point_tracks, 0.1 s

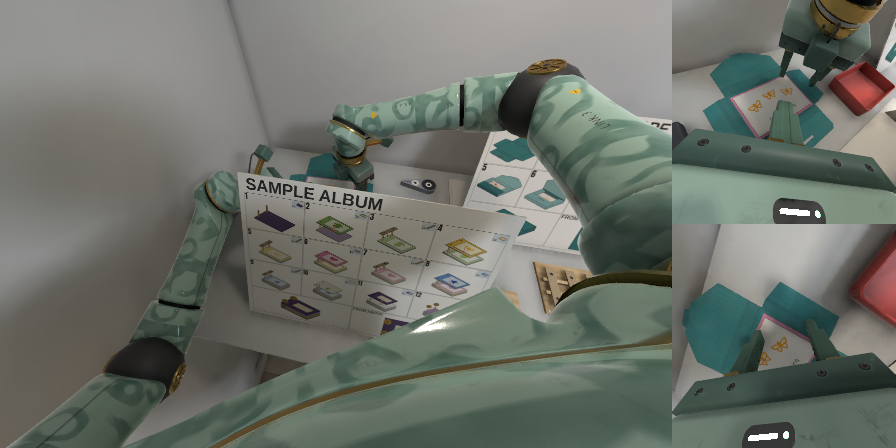R 51 -107 667, 12 39 91, 54 74 -39, 59. L -66 -89 602, 70 -18 69, 59 68 -43, 0. Base. Camera 543, 0 -53 -85
0: (350.7, 155.2, 0.558)
1: (345.5, 173.9, 0.683)
2: (362.1, 193.6, 0.652)
10: (263.6, 190.9, 0.519)
11: (310.2, 189.1, 0.597)
12: (305.7, 184.1, 0.606)
base: (0.000, 0.000, 0.000)

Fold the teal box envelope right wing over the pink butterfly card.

0: (355.3, 156.5, 0.555)
1: (348.6, 175.2, 0.679)
2: (367.0, 190.9, 0.655)
